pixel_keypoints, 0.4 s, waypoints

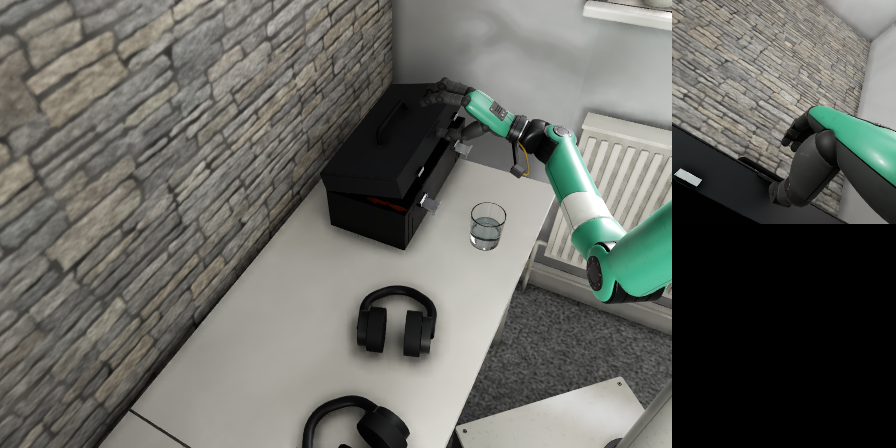R 232 -247 1249, -75 0 66, -45 -74 -51, 68, tips 22 17 153, 30 106 155, 6 106 154. Camera 1035, -9 -67 -74

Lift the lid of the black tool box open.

R647331502606367504592315501t500494501i500500500m500500500
